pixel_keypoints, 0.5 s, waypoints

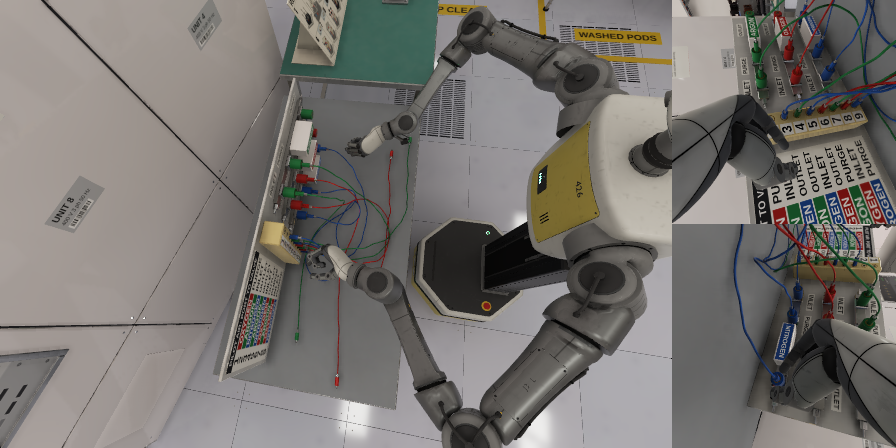R 59 -306 1170, -66 -23 71, -56 79 -26, 11, tips 15 31 135, 16 70 135, 7 47 80, -11 43 71. L -67 128 859, -76 39 52, 29 92 -27, 11, tips 15 -31 134, 17 -69 135, 7 -47 80, -11 -44 72. Base. Camera 1877, -7 -31 -95

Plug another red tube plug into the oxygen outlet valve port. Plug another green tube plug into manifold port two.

R549393484540379496531384499t500500499i500500500m500500500r500500500 L491582534474626527469617522t500500500i500500500m500500500r500500500 B500500500
